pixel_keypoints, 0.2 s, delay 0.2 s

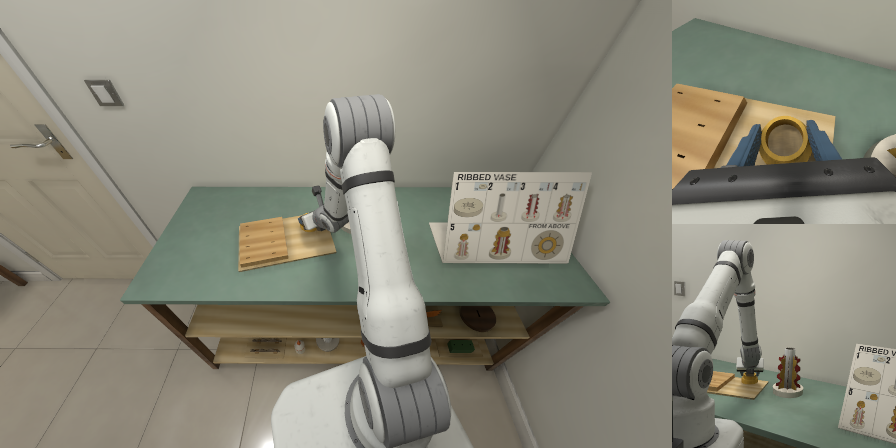R -98 -25 952, -43 -3 90, 84 -39 38, 57. Camera 1525, 0 -70 -72

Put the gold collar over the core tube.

R494453424471462435488453432
